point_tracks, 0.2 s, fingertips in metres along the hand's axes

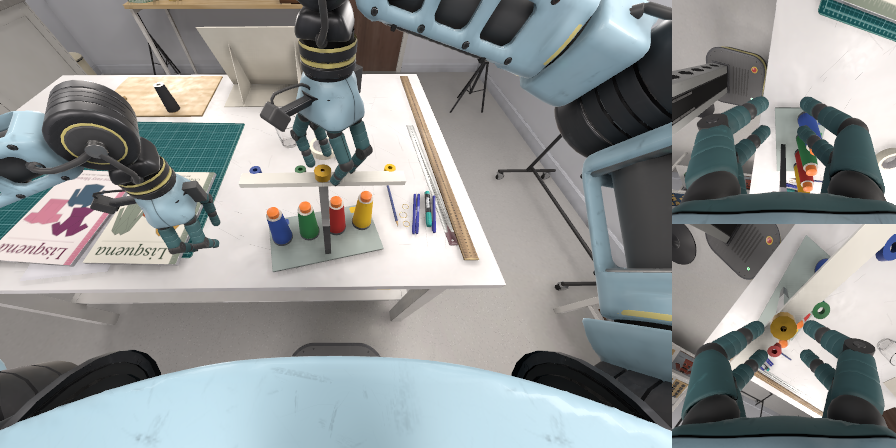R -9 -98 359, 0 54 84, -72 -59 37, 40, tips 18 -28 131, 19 28 131, -19 27 131, -19 -27 131. L -247 17 419, 0 53 85, -22 -82 52, 32, tips 19 24 131, 19 -24 131, -19 -24 131, -19 24 131. Base. Head 0 57. Camera 557, 0 -54 -84
0: (327.7, 81.5, 0.258)
1: (343.3, 171.0, 0.348)
2: (316.9, 153.0, 0.370)
3 thumb: (0.018, -0.028, 0.131)
4 index: (0.019, 0.028, 0.131)
5 middle: (-0.019, 0.027, 0.131)
6 ring: (-0.019, -0.027, 0.131)
10: (160.1, 189.7, 0.317)
11: (203.9, 220.6, 0.432)
12: (201.5, 244.1, 0.405)
13 thumb: (0.019, 0.024, 0.131)
14 index: (0.019, -0.024, 0.131)
15 middle: (-0.019, -0.024, 0.131)
16 ring: (-0.019, 0.024, 0.131)
base: (0.000, 0.000, 0.000)
head: (0.001, 1.000)

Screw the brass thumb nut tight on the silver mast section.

0: (327.5, 81.7, 0.258)
1: (343.2, 170.9, 0.348)
2: (316.5, 153.3, 0.370)
10: (160.2, 189.7, 0.317)
11: (203.9, 220.7, 0.432)
12: (201.6, 244.2, 0.405)
15 middle: (-0.019, -0.023, 0.131)
